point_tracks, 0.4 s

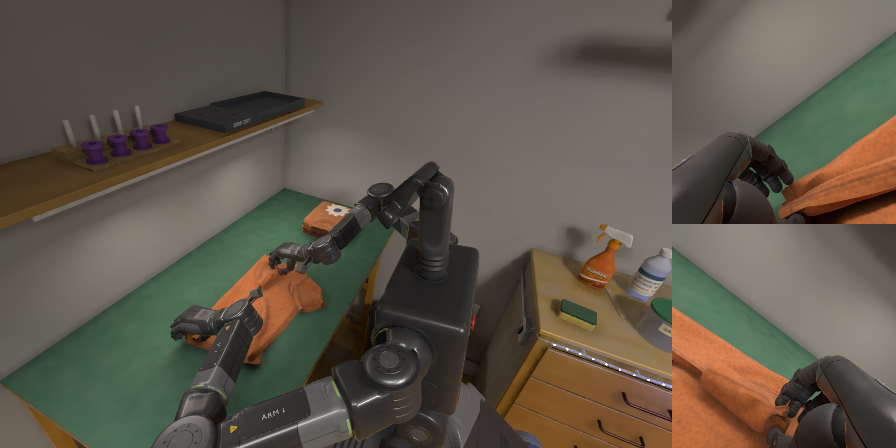R -194 155 1147, -40 68 62, -79 -59 14, 20, tips 16 34 123, 21 70 125, 4 68 125, -12 66 122, -28 68 109. L -377 291 898, -42 70 57, 84 54 -4, 30, tips 15 -24 124, 21 -69 125, 4 -69 126, -13 -70 122, -28 -71 109. Base. Camera 776, 8 -85 -52
0: (289.1, 246.1, 1.073)
1: (282.6, 272.1, 1.144)
2: (273.5, 264.9, 1.150)
3: (0.016, 0.034, 0.123)
4: (0.021, 0.070, 0.125)
5: (0.004, 0.068, 0.125)
6: (-0.012, 0.066, 0.122)
7: (-0.028, 0.068, 0.109)
10: (202.6, 307.2, 0.829)
11: (201.4, 337.4, 0.897)
12: (185.9, 327.0, 0.899)
13: (0.015, -0.024, 0.124)
14: (0.021, -0.069, 0.125)
15: (0.004, -0.069, 0.126)
16: (-0.013, -0.070, 0.122)
17: (-0.028, -0.071, 0.109)
base: (0.000, 0.000, 0.000)

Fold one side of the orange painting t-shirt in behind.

0: (282.3, 241.5, 1.080)
1: (284.0, 271.6, 1.141)
2: (274.0, 266.2, 1.153)
3: (0.016, 0.032, 0.124)
4: (0.021, 0.069, 0.125)
5: (0.004, 0.067, 0.125)
6: (-0.012, 0.064, 0.122)
7: (-0.028, 0.066, 0.109)
10: (192.6, 301.8, 0.831)
11: (202.6, 336.4, 0.893)
12: (186.7, 328.9, 0.902)
14: (0.021, -0.069, 0.126)
15: (0.004, -0.069, 0.125)
17: (-0.028, -0.072, 0.109)
